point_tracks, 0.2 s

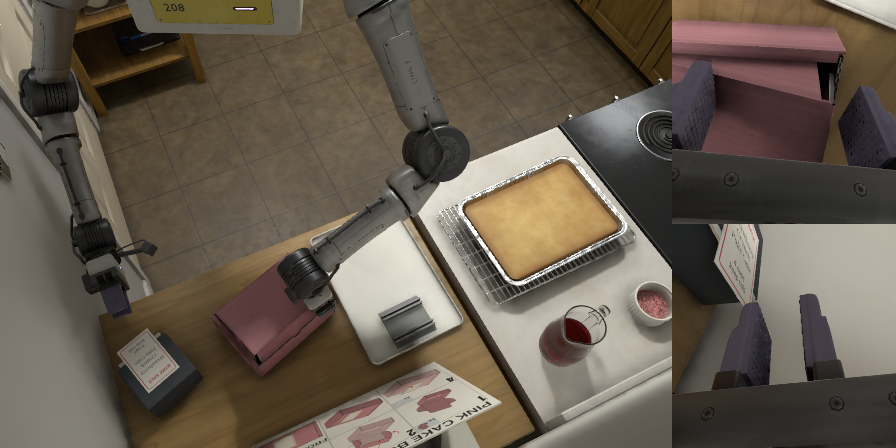R -445 173 1180, 43 83 -36, 6 -43 -90, 24. L -48 141 1215, 7 29 96, 55 78 -28, 90. Base. Camera 1242, 0 -48 -88
0: (101.4, 257.6, 1.224)
1: (121.0, 310.4, 1.200)
2: (114.9, 304.1, 1.160)
10: (305.4, 278.7, 1.100)
11: (326.6, 311.4, 1.199)
12: (298.2, 268.7, 1.230)
base: (0.000, 0.000, 0.000)

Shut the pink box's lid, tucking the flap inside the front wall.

0: (101.3, 257.3, 1.224)
1: (120.9, 310.1, 1.201)
2: (114.8, 303.8, 1.161)
10: (305.2, 277.4, 1.108)
11: (329.3, 312.2, 1.203)
12: (298.6, 270.3, 1.239)
